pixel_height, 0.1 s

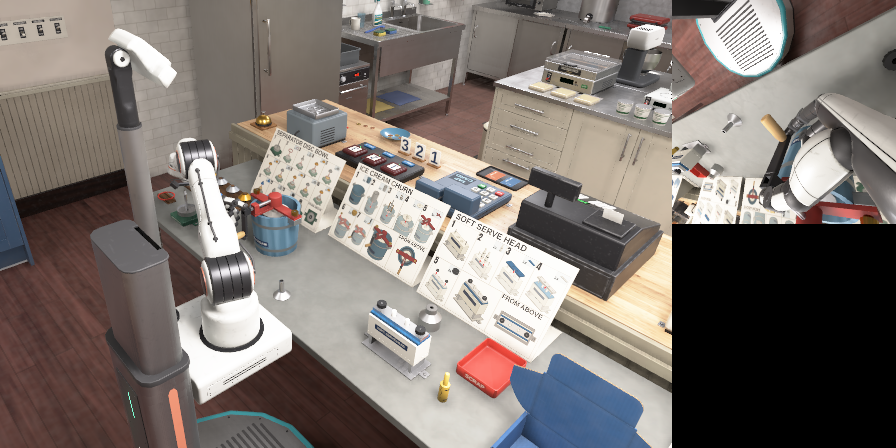R -284 979 1571, 92 5 -38, -7 100 -4, 67, tips 22 7 177, 22 127 178, 9 64 89, -15 61 79, -31 59 72. Base. Camera 1133, 2 53 85, 100 -4 0

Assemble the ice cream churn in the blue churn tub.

R242220153499504501485t500539496i502464498m500500500r500500500l501500500 B500500500
